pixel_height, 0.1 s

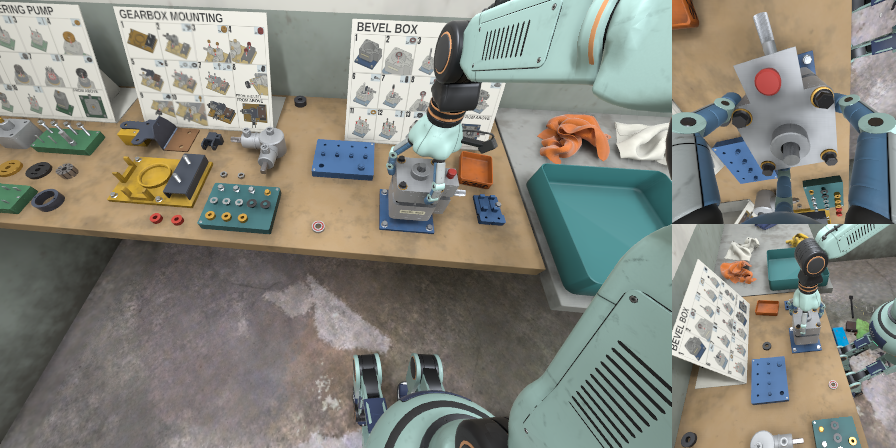R 183 435 394, 0 100 0, -77 0 -63, 104, tips 0 -61 147, 51 30 147, -52 30 147. Camera 560, 0 85 53, 100 0 0

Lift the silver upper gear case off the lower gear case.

R420173135500500500485t500532496i456474488m543475489
